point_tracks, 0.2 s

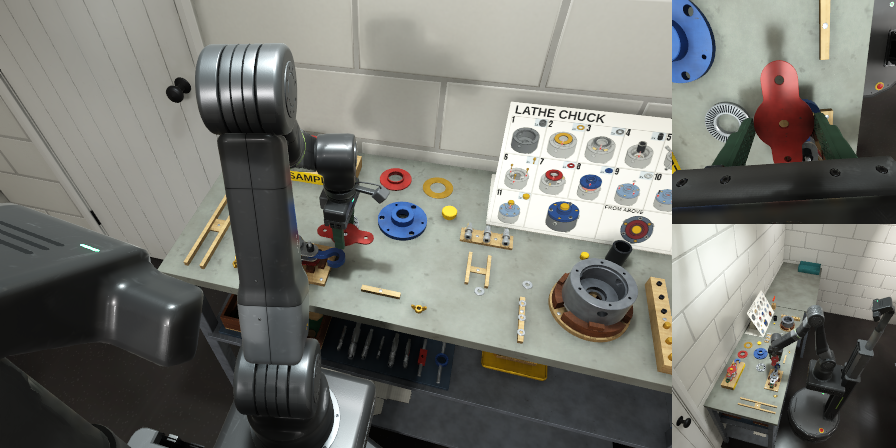R 20 16 1066, 7 66 75, -30 73 -62, 65. Base. Camera 921, -7 -66 -75
0: (340.4, 192.2, 0.976)
1: (349.0, 216.6, 1.092)
2: (338.2, 244.5, 1.040)
base: (0.000, 0.000, 0.000)

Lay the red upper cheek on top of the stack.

0: (314.5, 190.6, 0.980)
1: (324.9, 216.4, 1.093)
2: (314.2, 241.4, 1.046)
